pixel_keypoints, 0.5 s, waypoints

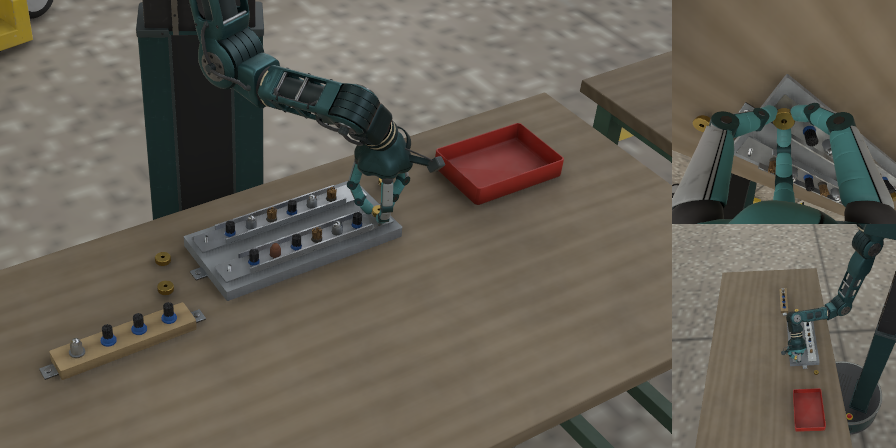R 75 -26 1931, -4 78 63, -77 38 -52, 19, tips 0 -18 152, 15 9 152, -15 9 152. Base. Camera 1229, 4 -78 -63

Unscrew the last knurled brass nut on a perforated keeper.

R546391500550468501534484498t500498500i502501500m498502500 B500500500
